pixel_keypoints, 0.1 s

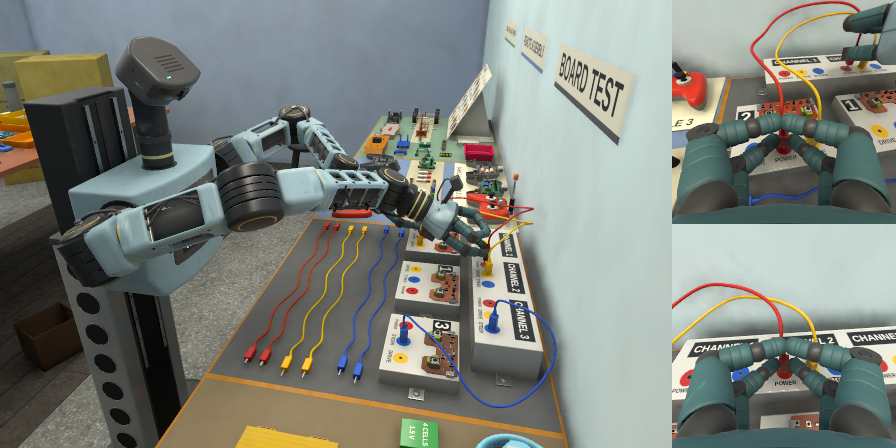R 296 35 919, 88 47 -6, -29 43 -85, 0, tips 19 -4 109, 19 8 109, -19 12 130, -19 -12 130. L 200 -15 1103, 84 51 -16, -40 39 -83, 0, tips 19 4 109, 19 -8 109, -19 -12 130, -19 11 130. Base. Camera 539, -1 -90 -43

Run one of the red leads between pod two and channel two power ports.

R596488503t500501498i500497498m500490496r500509497 L541455502584497499586490504t500499499i500503499m500514494r500486493 B500500500
